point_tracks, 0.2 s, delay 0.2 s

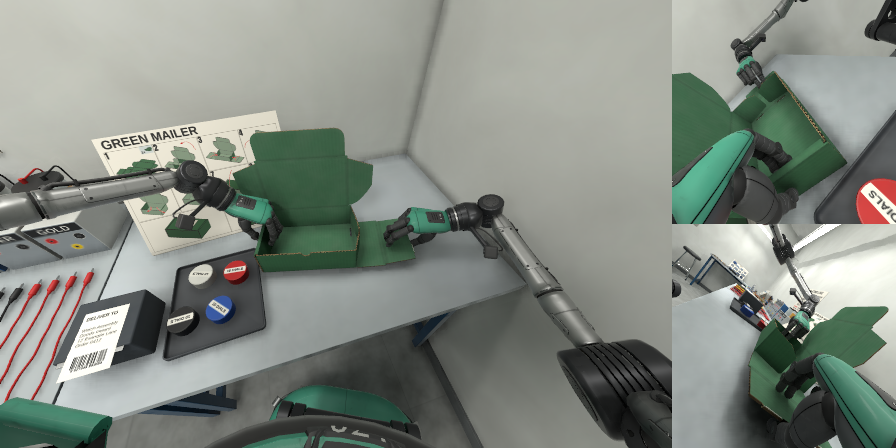R 162 52 597, -50 53 69, -87 -33 -38, 33, tips 16 24 124, 24 71 125, 6 71 125, -10 40 66, -21 39 60. L -182 38 590, 7 66 75, -100 7 3, 12, tips 16 -31 123, 26 -58 125, 7 -58 125, -10 -44 56, -22 -41 52. Base. Head 8 42. Camera 509, -2 -67 -75
0: (431.8, 218.1, 0.514)
1: (403.3, 245.3, 0.607)
2: (388.3, 239.6, 0.587)
3: (0.016, 0.024, 0.124)
4: (0.024, 0.071, 0.125)
5: (0.006, 0.071, 0.125)
6: (-0.010, 0.040, 0.066)
7: (-0.021, 0.039, 0.060)
10: (250.0, 204.7, 0.500)
11: (260.0, 237.9, 0.590)
12: (271.9, 237.1, 0.589)
13: (0.016, -0.031, 0.123)
14: (0.026, -0.058, 0.125)
15: (0.007, -0.058, 0.125)
16: (-0.010, -0.044, 0.056)
17: (-0.022, -0.041, 0.052)
base: (0.000, 0.000, 0.000)
head: (0.140, 0.734)

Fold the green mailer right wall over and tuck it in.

0: (431.9, 218.1, 0.515)
1: (403.6, 245.4, 0.607)
2: (388.2, 239.7, 0.586)
3: (0.015, 0.022, 0.124)
4: (0.023, 0.071, 0.126)
5: (0.007, 0.071, 0.126)
7: (-0.022, 0.039, 0.059)
10: (247.6, 191.5, 0.472)
11: (251.3, 228.7, 0.561)
12: (273.7, 227.7, 0.562)
13: (0.015, -0.021, 0.124)
14: (0.024, -0.072, 0.125)
15: (0.007, -0.073, 0.125)
16: (-0.010, -0.041, 0.064)
17: (-0.022, -0.040, 0.056)
